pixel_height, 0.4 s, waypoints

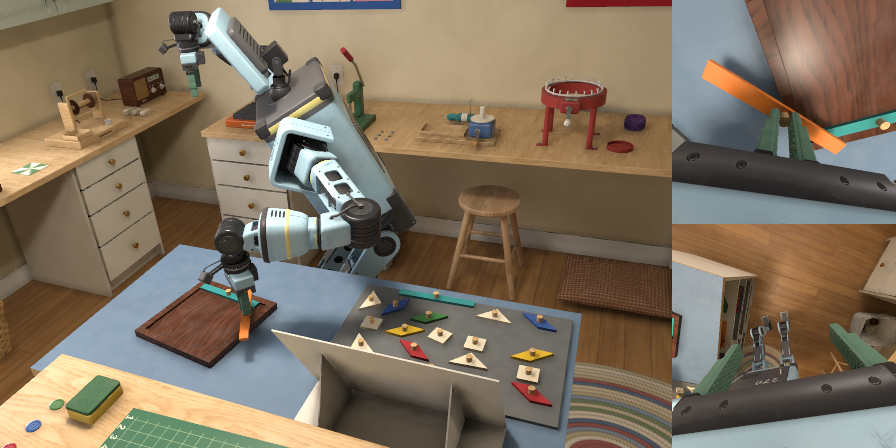R -505 524 1954, 0 100 0, -11 0 99, 110. L -301 891 1221, 1 100 0, -43 1 90, 13. Base. Camera 971, -4 48 88, 100 8 0

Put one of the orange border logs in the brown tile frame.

R195087448 L197295082502547500487
